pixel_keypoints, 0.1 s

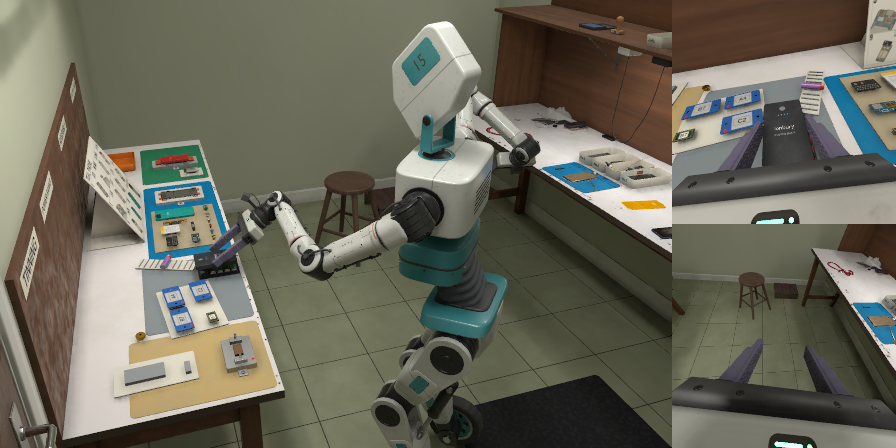R 615 -197 2248, -8 19 98, 99 -5 9, 76. L -376 98 1891, -77 63 6, -29 -44 85, 77. Base. Camera 1035, -1 -88 -47

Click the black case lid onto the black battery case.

R675406500 L411512509380537507384557512
